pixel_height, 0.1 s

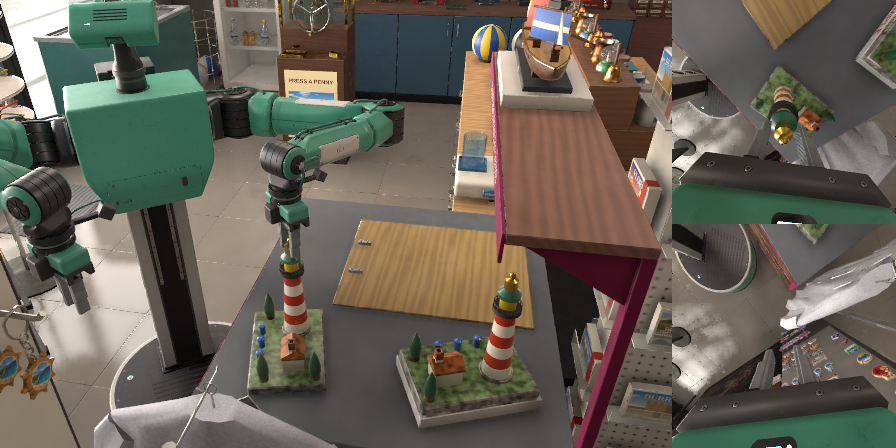R -458 617 749, 1 100 0, 80 -1 -61, 28. L -115 693 1017, 0 100 -1, 51 -1 -86, 37. Base. Camera 954, -1 53 85, 100 2 0

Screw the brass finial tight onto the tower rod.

R075301337 L289245261500501500463 B500500500
